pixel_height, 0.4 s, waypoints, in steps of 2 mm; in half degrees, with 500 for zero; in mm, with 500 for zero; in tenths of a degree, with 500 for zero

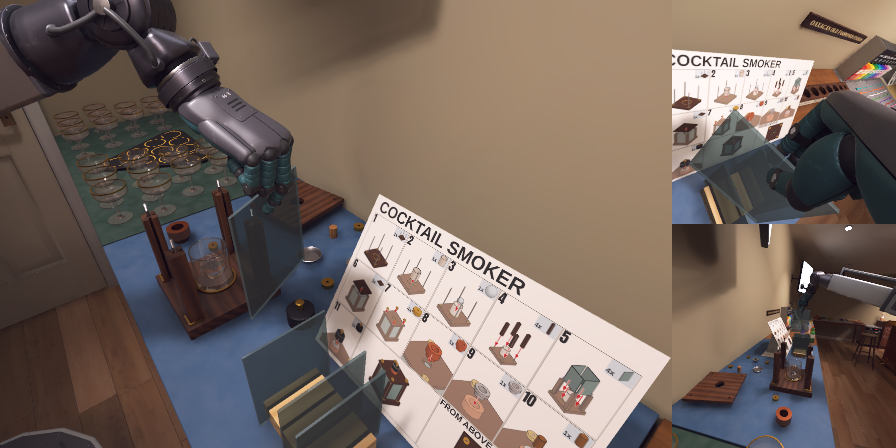R -88 238 404, 1 100 0, 95 -1 -31, 0, tips 15 40 122, 24 54 121, 6 52 123, -8 28 65, -17 31 57. Base. Camera 1457, -1 56 83, 100 2 0

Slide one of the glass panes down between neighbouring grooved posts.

R250166616500465500500t504529484i497489496m499483490r500501498l500500500 B500500500
